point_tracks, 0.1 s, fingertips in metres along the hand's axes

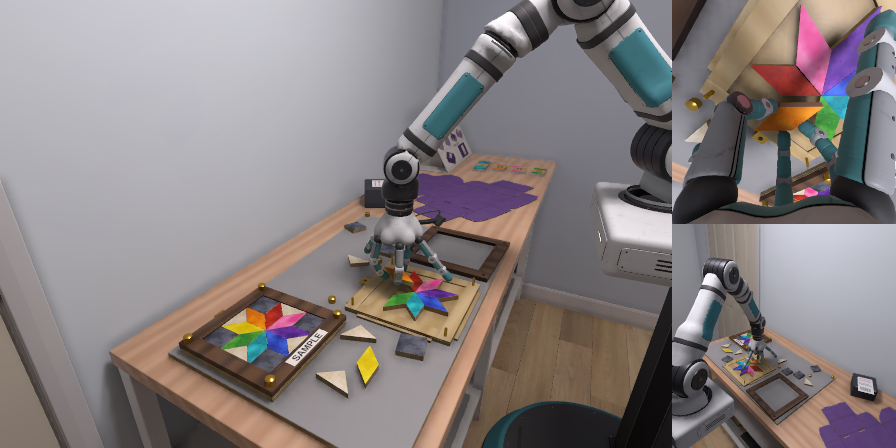R 139 111 894, 3 92 40, -65 32 -69, 36, tips 0 -26 147, 109 -35 133, 16 21 147, -15 20 146, -107 -35 134. Base. Camera 520, -3 -92 -40
0: (397.6, 223.2, 0.847)
1: (402.1, 266.4, 0.914)
2: (388.9, 276.2, 0.875)
3 thumb: (0.000, -0.026, 0.147)
4 index: (0.109, -0.035, 0.133)
5 middle: (0.016, 0.021, 0.147)
6 ring: (-0.015, 0.020, 0.146)
7 little: (-0.107, -0.035, 0.134)
base: (0.000, 0.000, 0.000)

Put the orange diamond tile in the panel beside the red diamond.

0: (397.1, 223.8, 0.848)
1: (401.6, 267.3, 0.914)
2: (389.0, 276.5, 0.877)
3 thumb: (0.000, -0.024, 0.146)
5 middle: (0.015, 0.019, 0.146)
